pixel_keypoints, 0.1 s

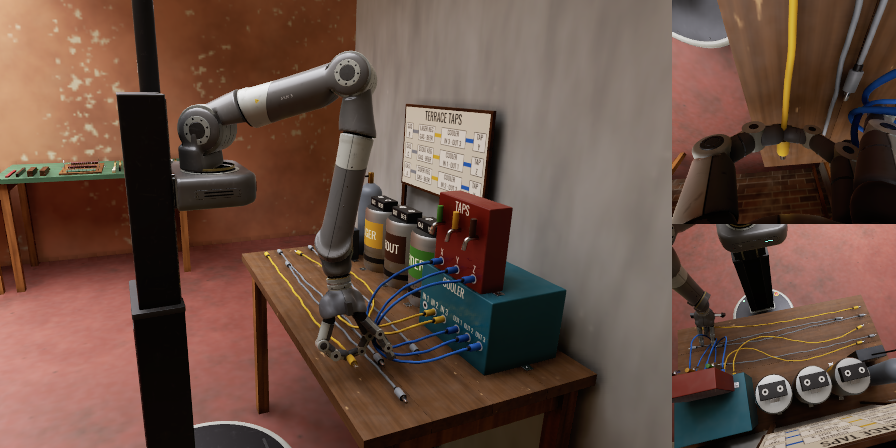R 31 327 1171, 13 99 8, 95 -14 28, 0, tips 0 -11 156, 30 113 167, 0 7 159, -30 97 175. Base. Camera 696, 2 -96 -28

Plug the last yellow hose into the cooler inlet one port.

R506624499508696498516694498t500516490i500495503m500475483r500497501 B500500500
